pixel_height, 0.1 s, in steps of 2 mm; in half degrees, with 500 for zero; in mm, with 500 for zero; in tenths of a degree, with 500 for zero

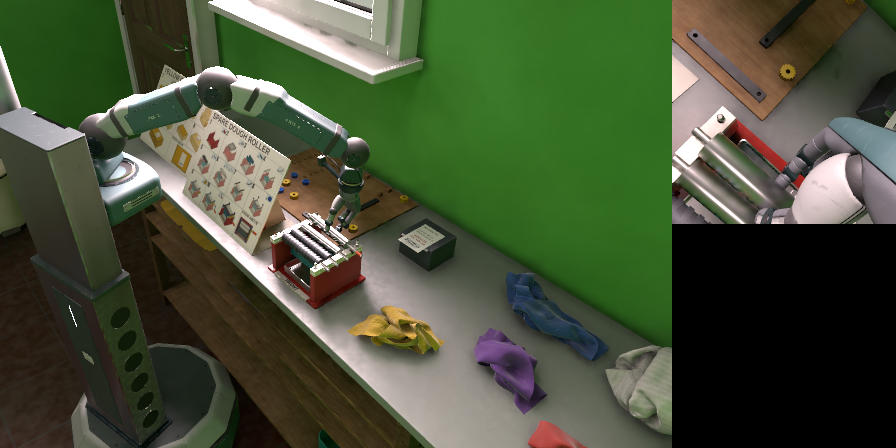R 9 893 1185, -52 77 -38, 57 64 51, 12, tips 16 28 124, 16 64 125, 6 45 63. Base. Camera 1890, 1 59 80, 100 -2 0

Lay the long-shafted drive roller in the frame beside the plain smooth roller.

R332230497500500500488t501512497i502489497m500500500
